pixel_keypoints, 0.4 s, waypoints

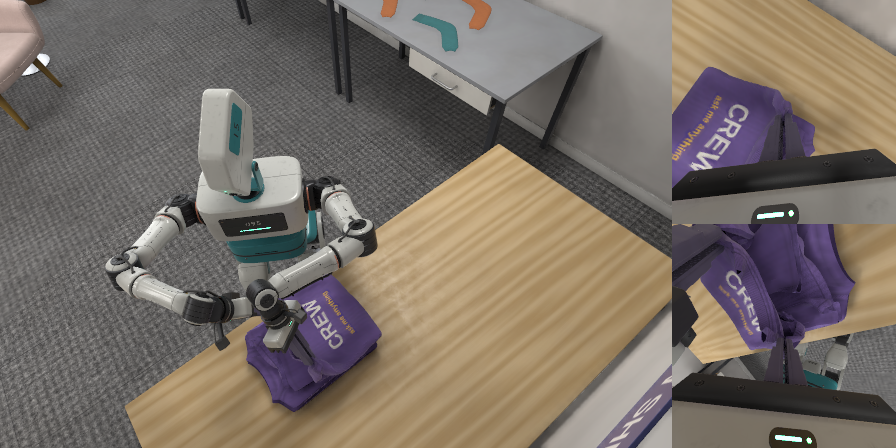R -207 251 1232, 45 20 87, -89 23 41, 4. L -74 361 1151, 39 75 53, -31 65 -69, 6. Base. Camera 2097, -8 -57 -82

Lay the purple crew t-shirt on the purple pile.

R398650517424648521419647518 L443683513463722520466713515 B500500500
